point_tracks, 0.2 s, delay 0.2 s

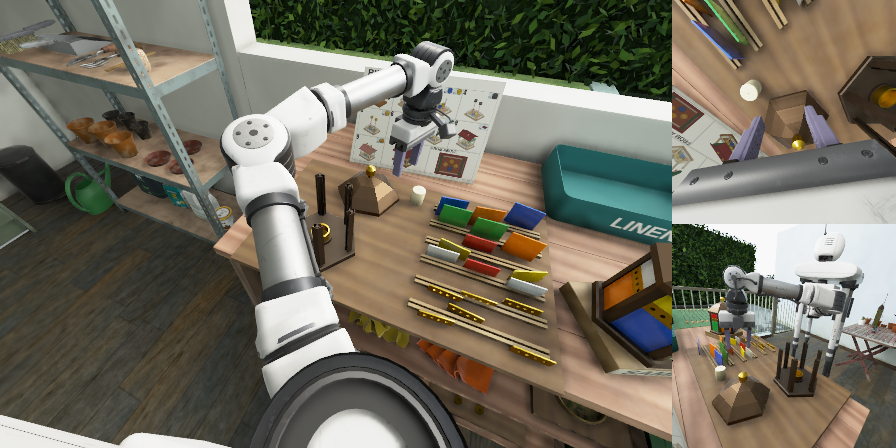R 173 -145 661, 0 66 75, -73 51 -46, 57. Base. Camera 576, 0 -66 -75
0: (415.9, 117.9, 0.571)
1: (413.9, 158.0, 0.679)
2: (395.0, 170.9, 0.644)
base: (0.000, 0.000, 0.000)

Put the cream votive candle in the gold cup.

0: (434.5, 133.3, 0.635)
1: (430.1, 167.5, 0.743)
2: (413.7, 179.8, 0.708)
